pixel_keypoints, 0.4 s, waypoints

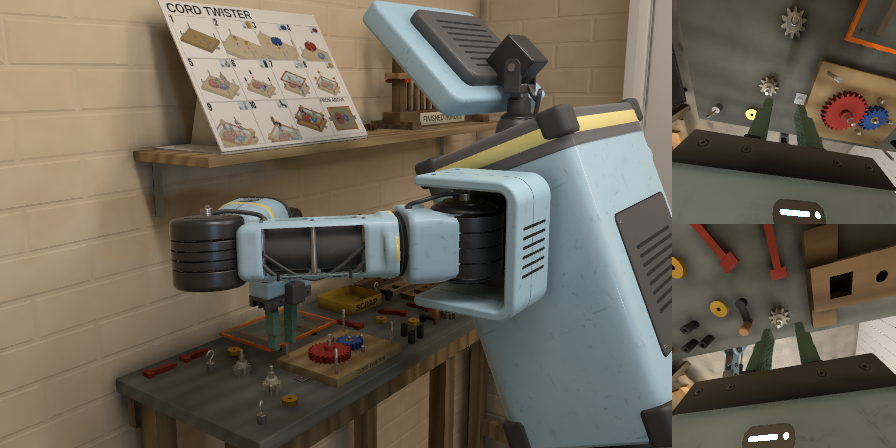R 267 148 1567, 2 98 21, 63 -17 76, 31. L -97 208 1221, 1 98 21, 63 -17 76, 31. Base. Camera 540, -1 -98 -21

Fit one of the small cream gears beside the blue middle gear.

R615519500608598500619590500 L433596488444686488425699487 B500500500
